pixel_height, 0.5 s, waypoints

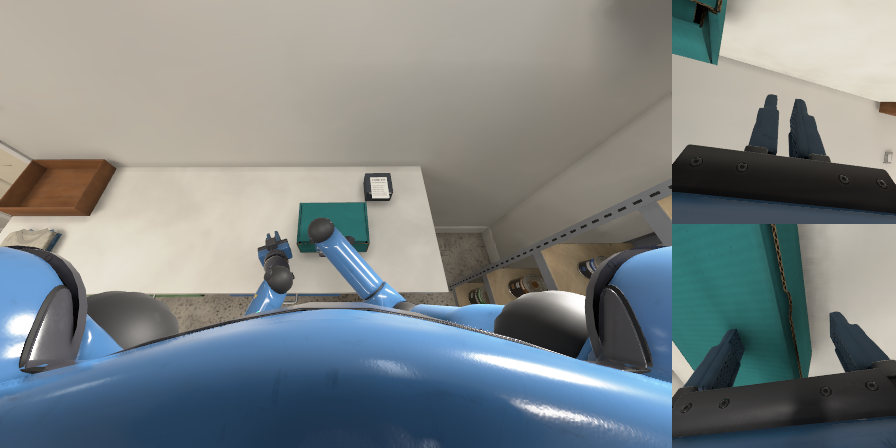R -42 783 329, 0 96 27, 0 27 -96, 93. L -220 720 317, -30 53 80, -94 0 -35, 17. Base. Head 0 63. Camera 897, 0 89 46, 100 0 0

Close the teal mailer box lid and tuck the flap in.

R324241108497500500499 L272236176500500500501 B500500500
